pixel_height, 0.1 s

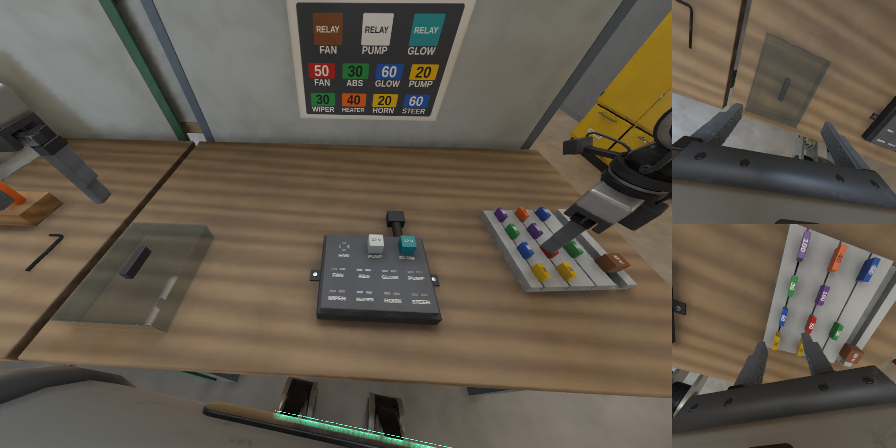R 397 318 237, 0 100 0, 86 0 51, 48. L -370 195 214, 0 100 0, 99 0 10, 110. Base. Head 9 50. Camera 419, 0 76 65, 100 0 0

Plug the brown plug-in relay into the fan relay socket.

R586239101500519500500 L046195223 B500500500 E500500
